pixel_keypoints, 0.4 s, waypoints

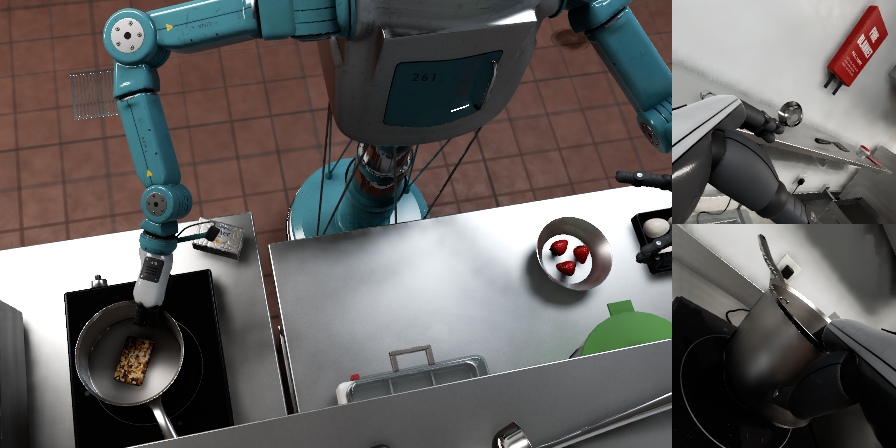R -332 166 1311, -18 63 76, -20 73 -65, 0, tips 15 45 123, 20 61 123, 3 56 125. L 402 -14 956, -99 10 3, -7 -87 48, 96, tips 15 12 123, 21 -106 124, 4 -106 125. Camera 1461, 9 -36 -93

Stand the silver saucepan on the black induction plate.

R320579513324630511320643511t505528484i500496499m502488493 L874469500
